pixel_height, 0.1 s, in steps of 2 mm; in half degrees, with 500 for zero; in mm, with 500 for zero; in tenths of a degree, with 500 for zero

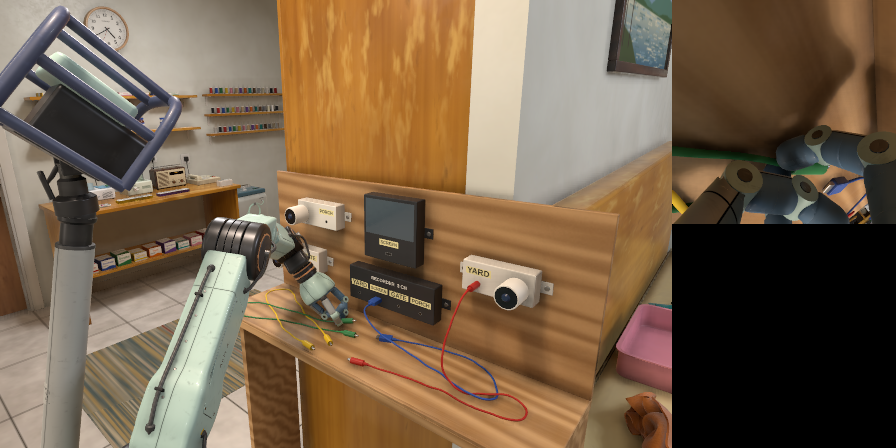R -1 552 1019, 55 82 -15, 79 -57 -23, 14, tips 0 29 101, 8 0 129, -8 0 130. Base. Camera 1393, -1 27 96, 100 3 0

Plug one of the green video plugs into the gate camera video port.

R338320425500500500501t500500500i483499487m518500487 B500500500
